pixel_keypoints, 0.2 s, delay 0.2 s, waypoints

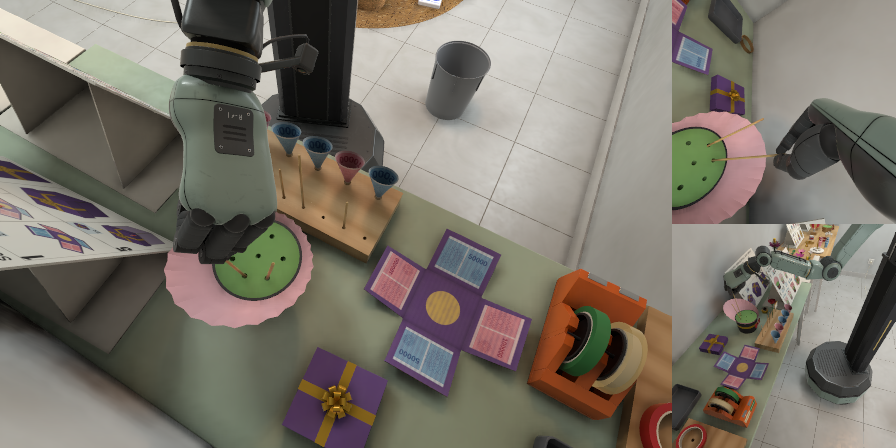R -133 22 400, -48 62 62, 39 79 -48, 0, tips 19 45 148, 22 64 150, 8 53 80, -13 50 71. Camera 1369, 4 -46 -89

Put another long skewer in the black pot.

R421426571381527556385549557t502505499i501495498m500500500r500500500
